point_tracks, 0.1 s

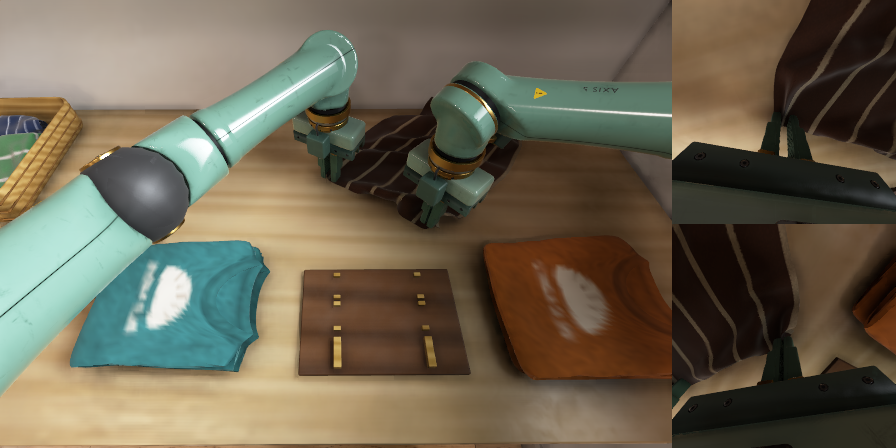R 156 -11 541, 0 59 81, 68 59 -43, 2. L -10 -97 615, 2 57 82, 88 39 -28, 11. Base. Head 0 54. Camera 1237, 0 -58 -81
0: (450.0, 162.6, 0.444)
1: (424.1, 212.5, 0.546)
2: (435.0, 220.4, 0.536)
10: (327.4, 118.1, 0.517)
11: (336.8, 174.1, 0.611)
12: (322.4, 168.4, 0.620)
base: (0.000, 0.000, 0.000)
head: (0.000, 0.949)

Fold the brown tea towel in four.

0: (449.7, 162.5, 0.445)
1: (423.2, 211.9, 0.547)
2: (435.6, 220.8, 0.536)
10: (327.5, 120.7, 0.520)
11: (335.7, 175.6, 0.615)
12: (323.7, 170.9, 0.622)
